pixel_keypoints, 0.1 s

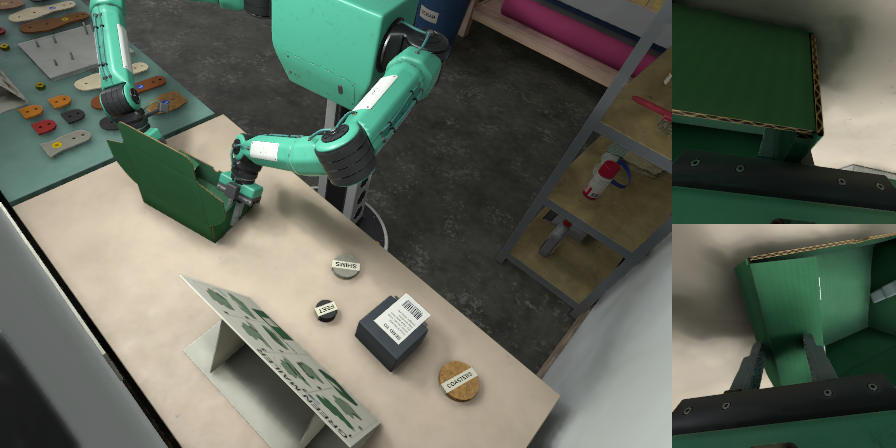R -481 -150 1246, 27 76 59, 82 14 -56, 45. L -285 -12 1229, -33 86 38, 86 44 -26, 9. Base. Camera 987, 11 -64 -76

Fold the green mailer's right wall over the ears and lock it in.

R310366499321420502334425510 L406435504398497504392492502 B500500500
